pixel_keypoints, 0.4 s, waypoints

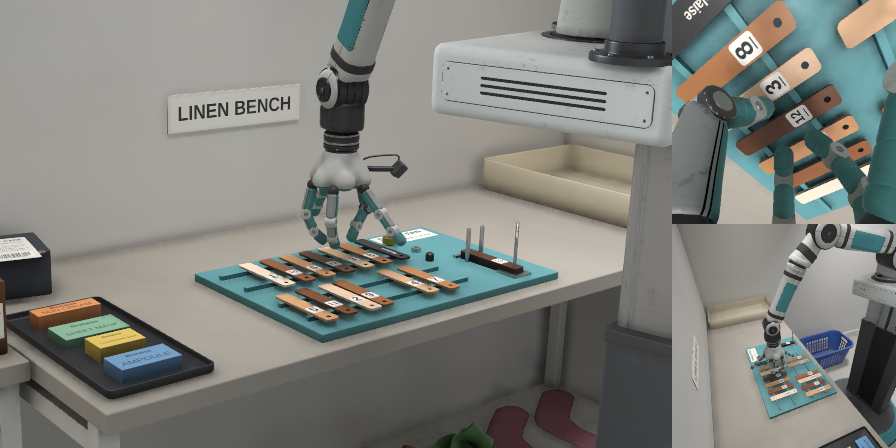R 5 21 1893, -2 96 27, -77 15 -62, 37, tips 0 -27 147, 113 -37 129, 16 21 146, -16 21 146, -113 -37 129. Camera 596, 3 -96 -27

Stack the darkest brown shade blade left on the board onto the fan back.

R490426501500525500476532502t500500500i500500500m500499500r500500500l500500500
